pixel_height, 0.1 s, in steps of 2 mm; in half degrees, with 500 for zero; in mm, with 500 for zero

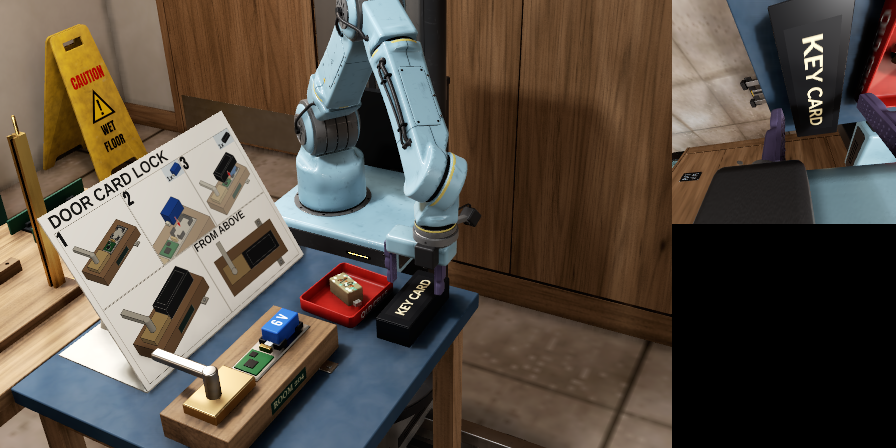R 109 778 1112, 0 100 0, -86 0 51, 72. Camera 1626, -3 51 86, 100 6 0

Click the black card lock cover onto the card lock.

R432297414500500500500
